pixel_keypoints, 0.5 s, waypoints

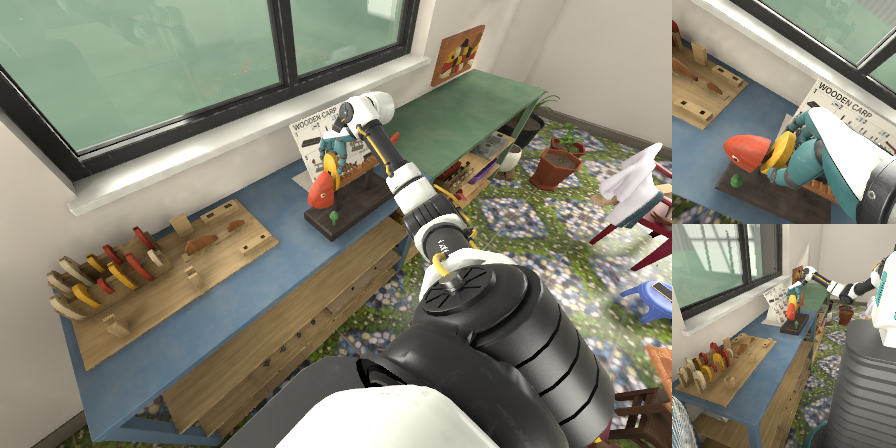R -14 -179 799, -13 74 66, -69 -55 48, 35, tips 15 11 124, 16 78 125, 6 45 63, -10 43 56, -22 41 51. Base. Head -43 49. Camera 740, 0 -65 -76

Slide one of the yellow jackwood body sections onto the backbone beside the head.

R496373529498430539489421529t500512499i500488498m500500500r500500499l500500500 B500500500
